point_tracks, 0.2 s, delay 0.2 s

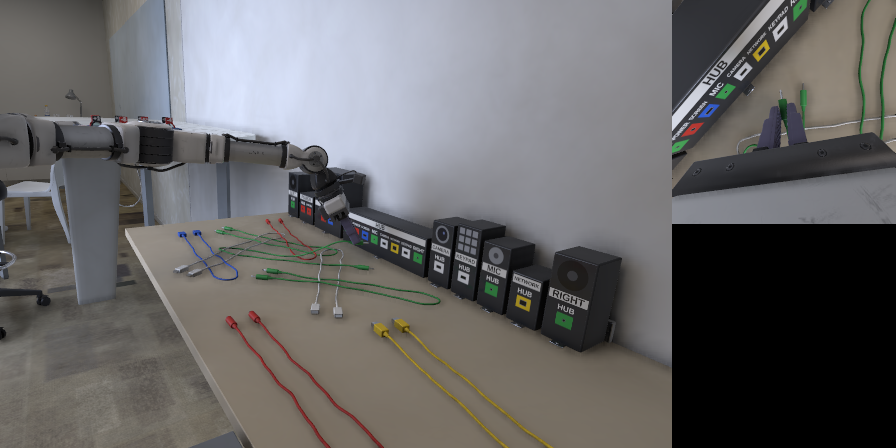R 48 35 1081, 47 86 21, -3 26 -97, 10. Base. Camera 380, 4 -97 -25
0: (331.6, 195.8, 1.056)
1: (353.9, 235.1, 1.096)
2: (354.1, 238.6, 1.067)
base: (0.000, 0.000, 0.000)

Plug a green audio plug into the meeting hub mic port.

0: (298.4, 181.4, 1.025)
1: (320.4, 220.9, 1.078)
2: (322.5, 222.9, 1.060)
